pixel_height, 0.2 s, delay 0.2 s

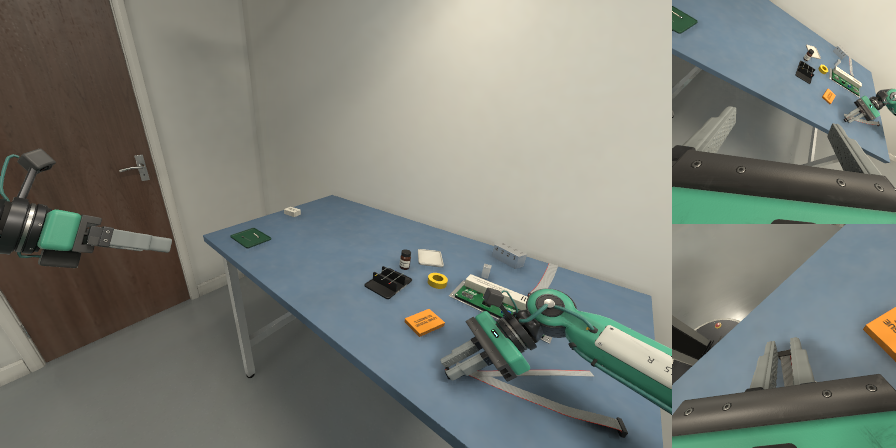R 226 479 377, -79 62 -5, -6 0 100, 16. L -306 213 391, 62 51 60, 78 -30 -55, 110. Base. Camera 508, 0 41 91, 100 0 0

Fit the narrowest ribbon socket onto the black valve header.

R456348074501522500484 L146243295500500500500 B500500500
